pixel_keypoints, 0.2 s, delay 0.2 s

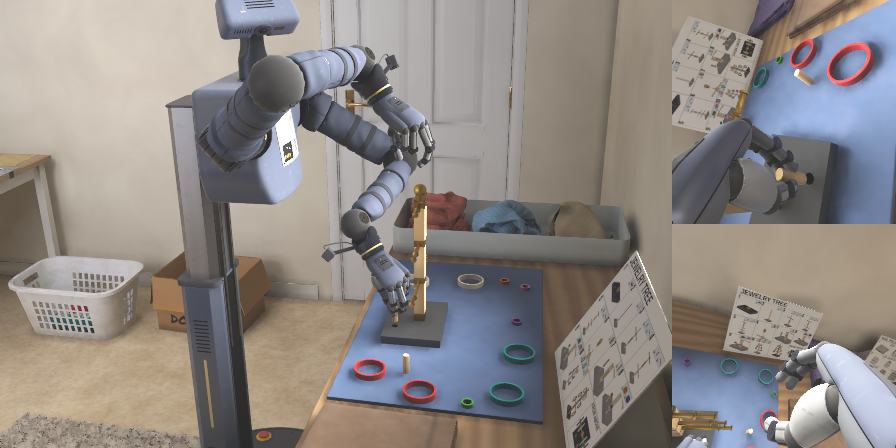R 156 -139 1533, 10 87 48, 81 21 -55, 41, tips 15 18 124, 23 75 125, 6 74 125, -10 40 66, -21 39 60. L 138 202 1770, 24 85 46, -53 -28 80, 6, tips 15 -35 124, 24 -54 126, 6 -58 125, -10 -41 57, -22 -41 52. Base. Camera 892, -4 -94 -35

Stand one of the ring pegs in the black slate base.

R570317499559396500587404498t500500500i500500500m500500500r500500500l501500500 L546564502555624500559629503t502490497i498506498m500505498r500499499l500500500 B500500500
